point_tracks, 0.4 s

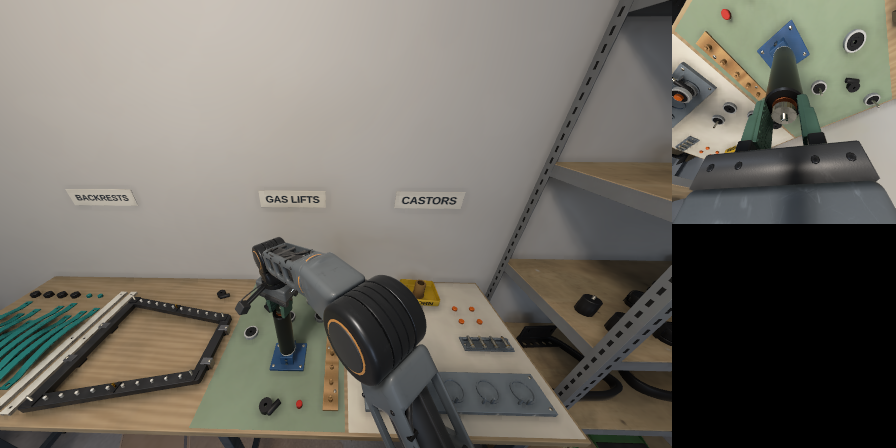R -158 237 638, 0 87 50, -89 -22 39, 33. Base. Camera 766, 0 -87 -49
0: (274.0, 274.5, 0.578)
1: (287.2, 309.7, 0.628)
2: (272.3, 302.9, 0.648)
base: (0.000, 0.000, 0.000)

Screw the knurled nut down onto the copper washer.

0: (274.1, 274.4, 0.579)
1: (283.2, 305.7, 0.640)
2: (275.9, 306.8, 0.636)
